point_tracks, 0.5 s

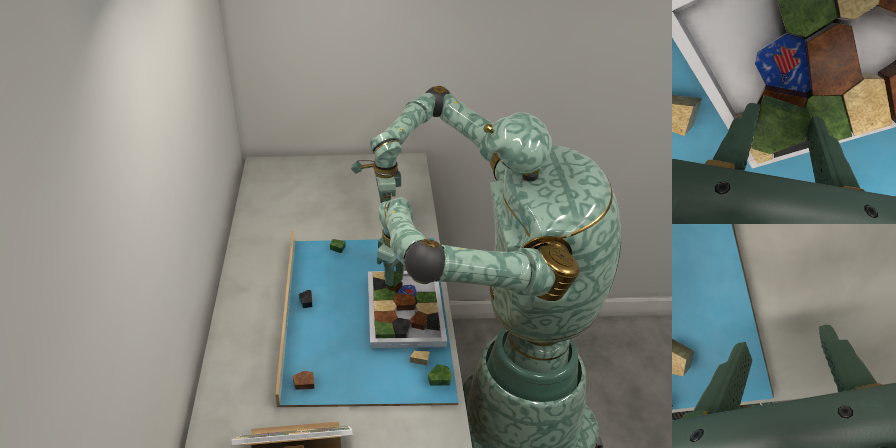R 147 -54 2115, 4 78 62, -7 -62 78, 61. L 159 139 1910, 3 78 62, -57 53 -64, 43. Base. Camera 1379, -4 -78 -62
0: (384.4, 171.8, 2.041)
1: (385.8, 213.2, 2.084)
2: (382.6, 197.0, 2.147)
10: (394.5, 240.3, 1.835)
11: (387.6, 281.2, 1.889)
12: (399.6, 267.8, 1.930)
base: (0.000, 0.000, 0.000)

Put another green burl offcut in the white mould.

0: (384.5, 171.7, 2.041)
1: (385.9, 213.1, 2.083)
2: (382.6, 197.0, 2.147)
10: (407.9, 232.5, 1.861)
11: (407.7, 273.9, 1.911)
12: (405.9, 259.2, 1.959)
